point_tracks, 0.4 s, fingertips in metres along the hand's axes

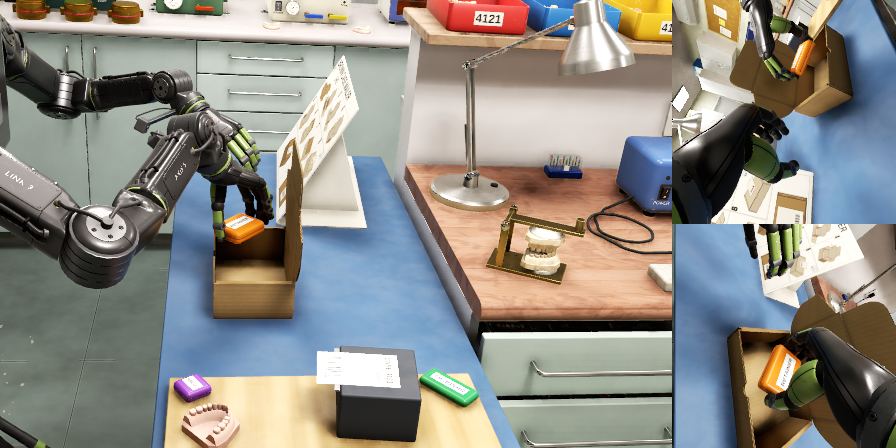R -176 2 1505, 5 93 36, 55 -32 77, 72, tips 15 4 125, 21 91 126, 4 91 125, -13 91 121, -28 89 109. L -199 -100 1692, 45 79 42, -52 -15 84, 42, tips 15 -18 124, 21 -75 125, 4 -75 125, -13 -76 121, -28 -78 109. Base. Camera 778, 8 -90 -43
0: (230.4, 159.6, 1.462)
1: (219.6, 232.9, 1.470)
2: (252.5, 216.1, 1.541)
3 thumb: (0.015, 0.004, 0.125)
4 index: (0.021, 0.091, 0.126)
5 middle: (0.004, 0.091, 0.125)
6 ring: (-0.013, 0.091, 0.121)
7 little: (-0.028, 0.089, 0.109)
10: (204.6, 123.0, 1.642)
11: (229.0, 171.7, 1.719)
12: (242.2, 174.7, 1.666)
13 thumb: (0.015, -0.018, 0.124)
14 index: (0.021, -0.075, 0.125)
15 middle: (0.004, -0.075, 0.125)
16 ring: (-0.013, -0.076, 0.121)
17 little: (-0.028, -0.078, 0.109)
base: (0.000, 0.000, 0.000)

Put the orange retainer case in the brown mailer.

0: (236.7, 185.1, 1.508)
1: (229.1, 254.6, 1.521)
2: (255.7, 239.7, 1.581)
3 thumb: (0.015, 0.022, 0.124)
4 index: (0.021, 0.083, 0.126)
5 middle: (0.004, 0.086, 0.125)
6 ring: (-0.012, 0.089, 0.122)
7 little: (-0.027, 0.089, 0.109)
10: (204.6, 123.0, 1.642)
11: (229.0, 171.8, 1.718)
12: (242.2, 174.8, 1.666)
13 thumb: (0.014, -0.017, 0.124)
17 little: (-0.027, -0.078, 0.109)
